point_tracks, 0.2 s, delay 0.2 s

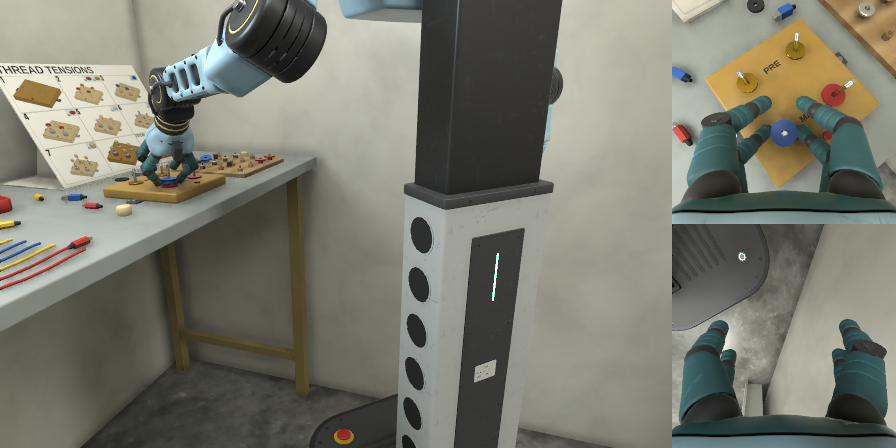R 363 191 1155, -7 86 50, 0 -50 87, 112, tips 19 -66 131, 19 66 131, -19 66 131, -19 -66 131. L -345 -105 925, -35 56 75, 83 -18 53, 25, tips 19 20 131, 19 -21 131, -19 -21 131, -19 21 131. Base. Camera 1076, -1 -95 -31
0: (489.1, 259.1, 1.095)
1: (485.1, 315.6, 1.098)
2: (471.2, 282.1, 1.212)
3: (0.019, -0.066, 0.131)
4: (0.019, 0.066, 0.131)
5: (-0.019, 0.066, 0.131)
6: (-0.019, -0.066, 0.131)
10: (170.0, 128.9, 0.835)
11: (176.4, 169.9, 0.937)
12: (153.9, 172.6, 0.913)
13: (0.019, 0.020, 0.131)
14: (0.019, -0.021, 0.131)
15: (-0.019, -0.021, 0.131)
16: (-0.019, 0.021, 0.131)
base: (0.000, 0.000, 0.000)

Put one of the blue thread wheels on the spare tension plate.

0: (489.2, 259.1, 1.095)
1: (485.1, 315.6, 1.098)
2: (471.2, 282.1, 1.212)
10: (169.9, 128.9, 0.835)
11: (179.6, 169.4, 0.940)
12: (150.2, 173.0, 0.910)
13: (0.019, 0.027, 0.131)
14: (0.019, -0.028, 0.131)
15: (-0.019, -0.026, 0.130)
16: (-0.019, 0.025, 0.131)
